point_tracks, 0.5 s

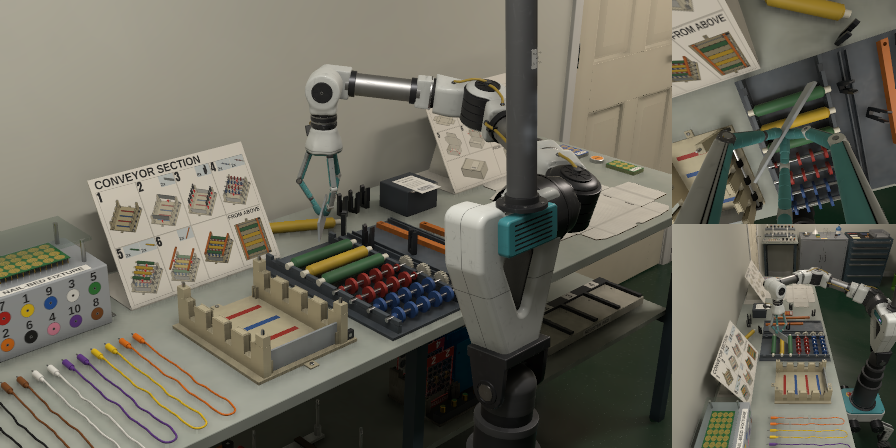R -28 -32 2289, 0 92 40, 100 4 -9, 2, tips 0 -10 199, 5 4 199, -5 4 199. Base. Camera 1033, 1 -92 -39
0: (322.9, 160.5, 2.241)
1: (318.1, 209.1, 2.290)
2: (327.7, 209.5, 2.288)
3: (0.000, -0.010, 0.199)
4: (0.005, 0.004, 0.199)
5: (-0.005, 0.004, 0.199)
base: (0.000, 0.000, 0.000)

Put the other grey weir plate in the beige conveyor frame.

0: (267.6, 177.1, 2.140)
1: (264.5, 226.9, 2.192)
2: (272.1, 228.7, 2.183)
3: (0.000, -0.003, 0.198)
4: (0.000, -0.001, 0.196)
5: (0.002, -0.002, 0.196)
